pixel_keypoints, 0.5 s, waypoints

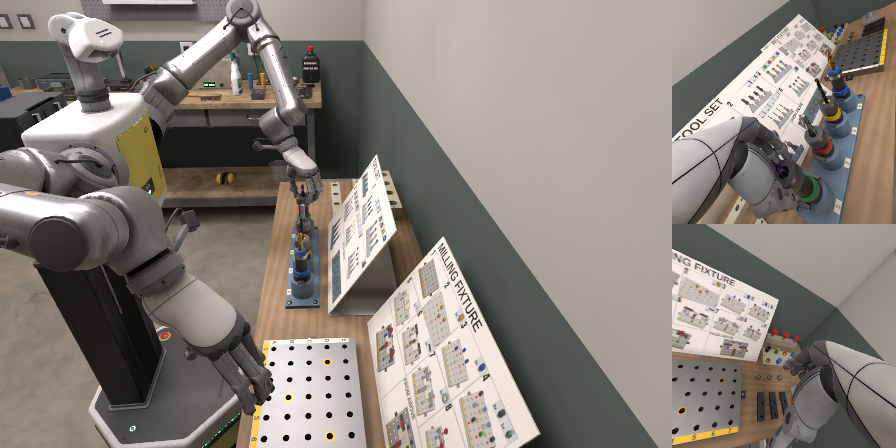R -145 192 511, -1 84 55, 86 28 -42, 104, tips 9 -10 133, 25 112 135, 7 113 135, -11 113 131. L -102 -84 1179, -1 84 55, -82 -32 47, 37, tips 14 -23 134, 26 -77 135, 6 -77 136, -11 -70 131. Base. Camera 735, 0 -84 -55

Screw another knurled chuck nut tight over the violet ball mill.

R376615500 L465404500455457491478459510t499505500i500494500m500494500r500488500 B500500500
